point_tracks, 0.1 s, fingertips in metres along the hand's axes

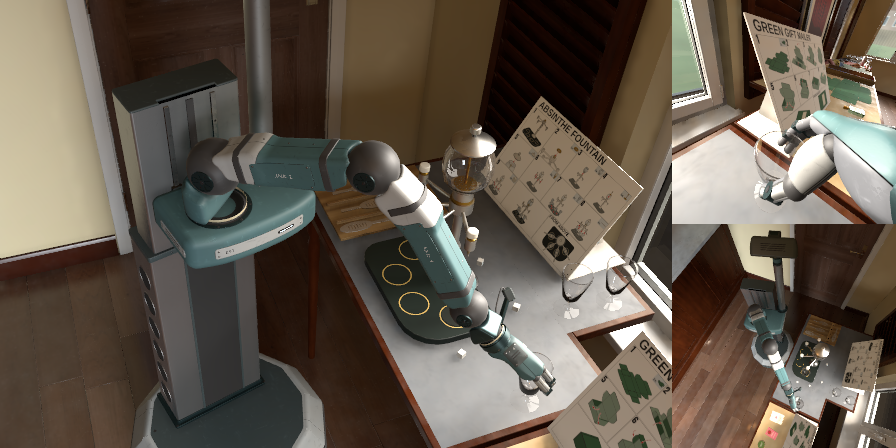R 415 315 1630, 38 46 80, 57 57 -59, 57, tips 15 8 125, 24 81 126, 7 79 126. Base. Camera 1415, 4 -74 -67
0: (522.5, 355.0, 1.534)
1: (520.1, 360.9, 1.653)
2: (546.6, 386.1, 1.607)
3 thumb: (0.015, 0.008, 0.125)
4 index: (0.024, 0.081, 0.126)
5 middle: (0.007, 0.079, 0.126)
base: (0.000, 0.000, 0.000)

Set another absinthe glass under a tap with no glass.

0: (522.7, 354.4, 1.532)
1: (523.2, 363.0, 1.647)
2: (543.9, 382.7, 1.611)
3 thumb: (0.016, 0.023, 0.124)
4 index: (0.023, 0.076, 0.125)
5 middle: (0.007, 0.077, 0.124)
